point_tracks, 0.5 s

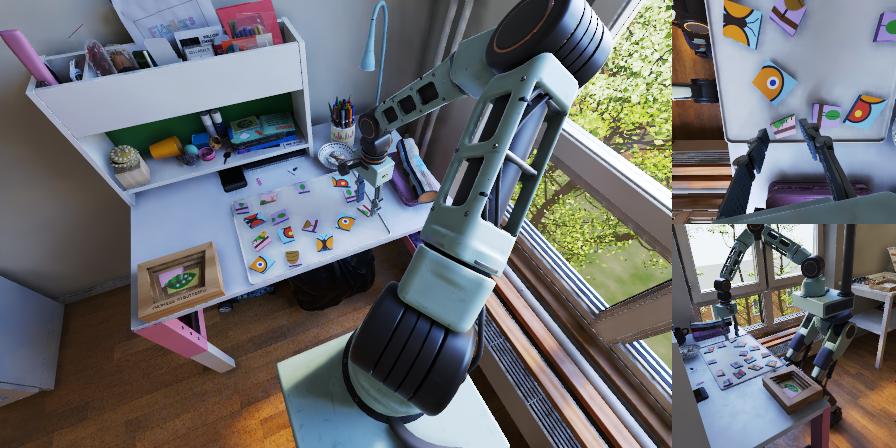R 93 -63 878, 0 58 82, -59 -66 46, 54. Base. Head -22 55. Camera 729, 0 -57 -82
0: (370.2, 173.1, 0.779)
1: (374.4, 209.7, 0.860)
2: (358.4, 194.2, 0.895)
base: (0.000, 0.000, 0.000)
head: (-0.383, 0.960)

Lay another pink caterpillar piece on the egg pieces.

0: (369.6, 177.1, 0.792)
1: (373.7, 212.8, 0.873)
2: (358.1, 197.3, 0.907)
